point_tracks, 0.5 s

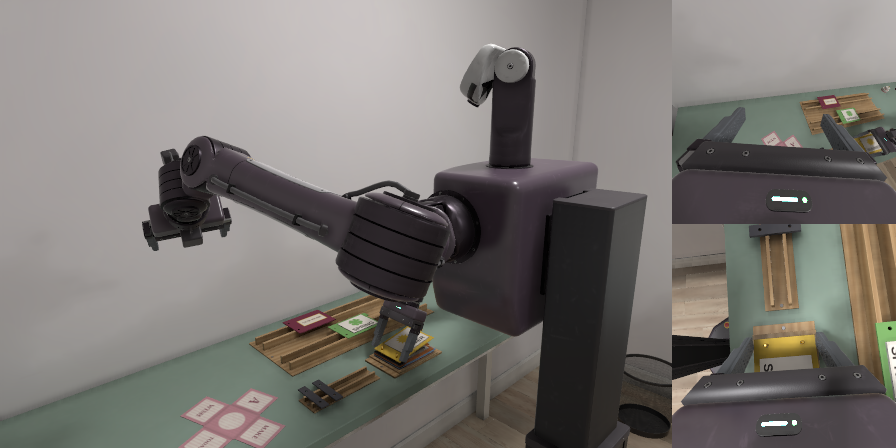R 136 316 1190, -36 93 -8, -62 -18 76, 90. L -266 23 856, -25 35 90, 93 -19 33, 110. Base. Camera 648, -3 -97 -25
0: (405.4, 303.5, 1.200)
1: (404.6, 356.7, 1.148)
2: (373.8, 340.2, 1.232)
10: (185.9, 211.0, 0.747)
11: (224.4, 228.7, 0.877)
12: (151.0, 243.2, 0.835)
base: (0.000, 0.000, 0.000)

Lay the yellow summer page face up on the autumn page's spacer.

0: (409.4, 307.9, 1.214)
1: (404.0, 358.7, 1.153)
2: (374.3, 342.7, 1.233)
10: (186.4, 210.7, 0.748)
11: (224.8, 228.5, 0.877)
12: (151.3, 242.8, 0.835)
